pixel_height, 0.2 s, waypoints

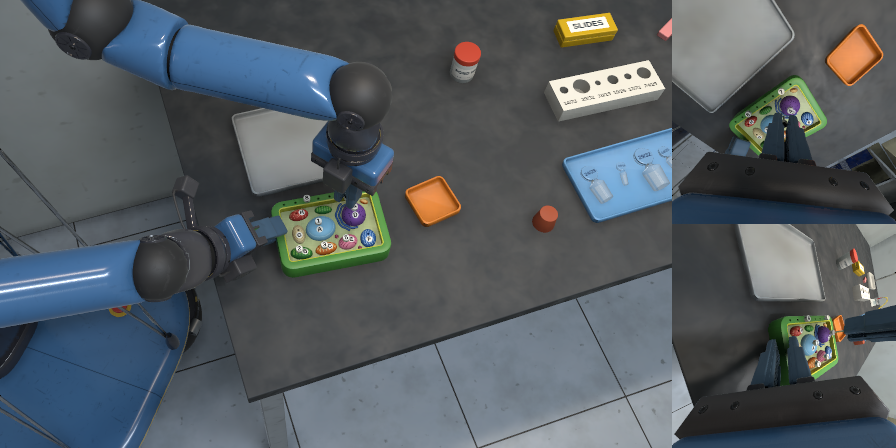R -57 967 475, 56 63 54, 67 -73 15, 16. L 51 916 510, 0 100 0, 84 0 -54, 8. Camera 1004, 3 89 45, 100 -4 0

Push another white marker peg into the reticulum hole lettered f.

R268233027499500503498 L366213078500500500497
